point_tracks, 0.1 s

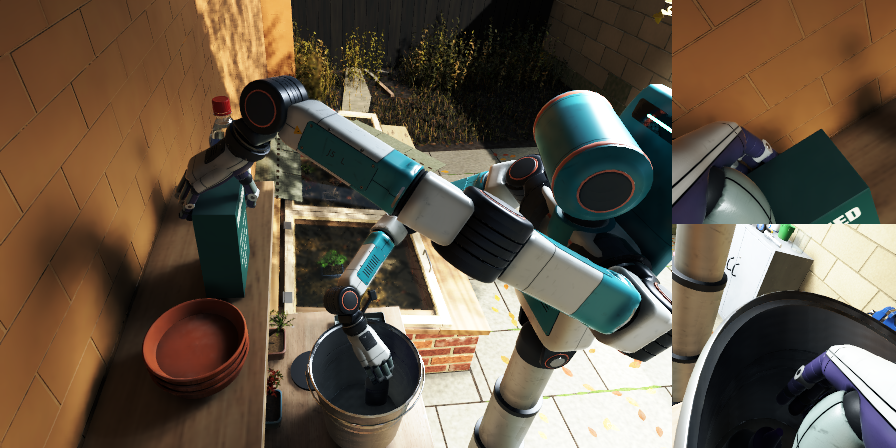R 116 373 1183, 15 71 69, 57 50 -65, 49, tips 15 15 122, 21 79 123, 4 79 123, -12 79 119, -28 80 106. L -190 -37 742, -2 67 74, 100 -5 7, 80, tips 14 0 122, 21 -96 121, 4 -94 123, -12 -95 120, -28 -100 99. Camera 1205, 0 -79 -62
0: (374.6, 339.9, 1.100)
1: (370.7, 355.0, 1.205)
2: (387.2, 373.4, 1.161)
3: (0.015, 0.015, 0.122)
4: (0.021, 0.079, 0.123)
5: (0.004, 0.079, 0.123)
6: (-0.012, 0.079, 0.119)
7: (-0.028, 0.080, 0.106)
10: (205.8, 143.1, 0.653)
11: (250.7, 199.5, 0.745)
12: (189.5, 202.4, 0.739)
13: (0.014, 0.000, 0.122)
14: (0.021, -0.096, 0.121)
15: (0.004, -0.094, 0.123)
16: (-0.012, -0.095, 0.120)
17: (-0.028, -0.100, 0.099)

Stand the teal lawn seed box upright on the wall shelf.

0: (374.2, 344.7, 1.112)
1: (370.4, 359.4, 1.216)
2: (386.2, 377.3, 1.173)
3: (0.015, 0.017, 0.122)
4: (0.021, 0.076, 0.123)
5: (0.004, 0.078, 0.123)
6: (-0.012, 0.080, 0.119)
10: (205.2, 132.6, 0.642)
11: (252.0, 192.1, 0.737)
12: (181.5, 193.0, 0.726)
13: (0.015, 0.005, 0.122)
14: (0.021, -0.107, 0.118)
15: (0.004, -0.100, 0.123)
16: (-0.012, -0.101, 0.120)
17: (-0.028, -0.101, 0.098)
